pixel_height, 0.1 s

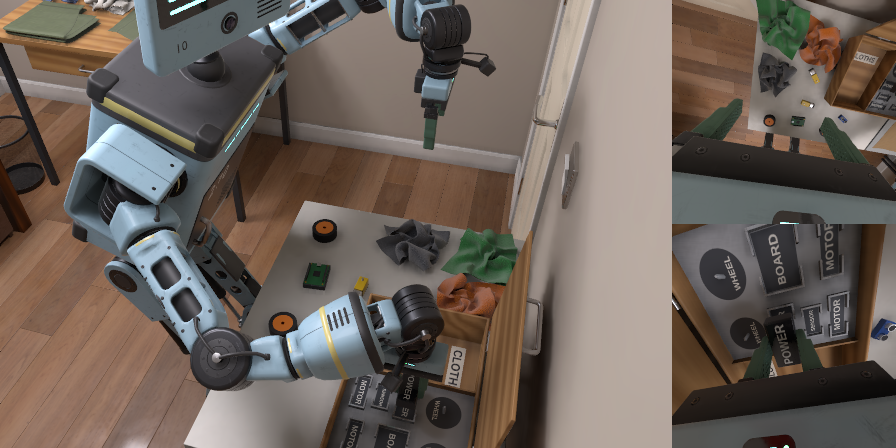R 114 977 606, 0 100 0, -96 0 28, 33. L 184 710 1032, 0 100 0, -29 0 -96, 110. Base. Camera 1096, -1 69 73, 100 2 0

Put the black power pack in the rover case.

R408388114500500500467 L434125385
